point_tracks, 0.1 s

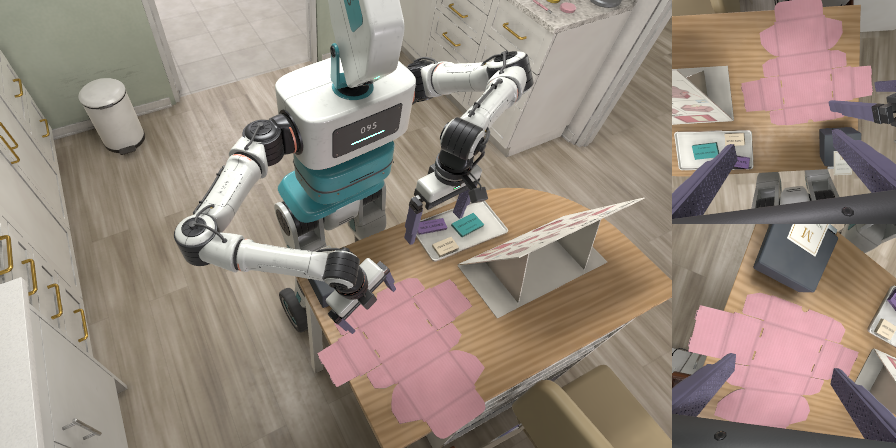R 82 198 1087, 28 43 86, 71 -69 12, 128. L 221 1 1018, -1 59 81, -85 41 -31, 128. Base. Camera 1183, 1 -59 -81
0: (357.6, 290.8, 0.983)
1: (347.5, 328.4, 1.078)
2: (390.9, 284.0, 1.096)
10: (444.9, 188.4, 0.921)
11: (407.2, 237.4, 0.995)
12: (459.3, 209.9, 1.042)
base: (0.000, 0.000, 0.000)

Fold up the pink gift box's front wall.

0: (362.6, 292.8, 0.992)
1: (348.3, 333.8, 1.075)
2: (389.9, 289.1, 1.111)
10: (444.8, 188.4, 0.922)
11: (407.2, 237.3, 0.995)
12: (459.2, 209.9, 1.042)
